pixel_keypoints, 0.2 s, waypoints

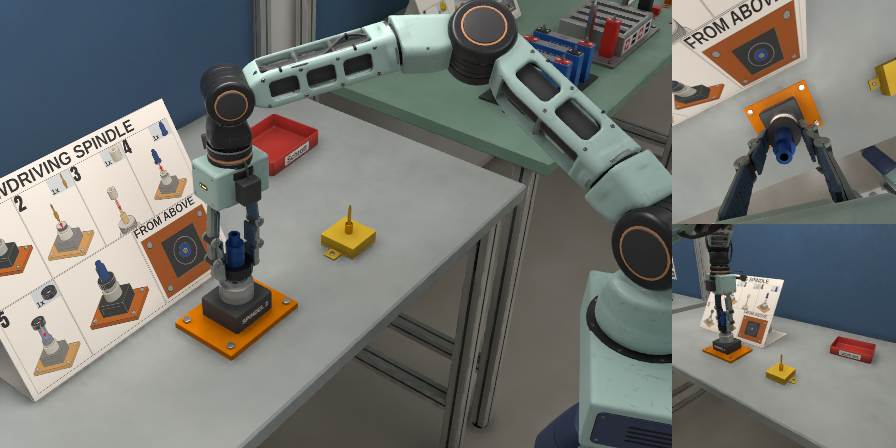R -154 53 1376, -3 81 58, 74 -38 56, 51. Camera 977, 3 -81 -59

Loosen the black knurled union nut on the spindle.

R397453500377566498420535502
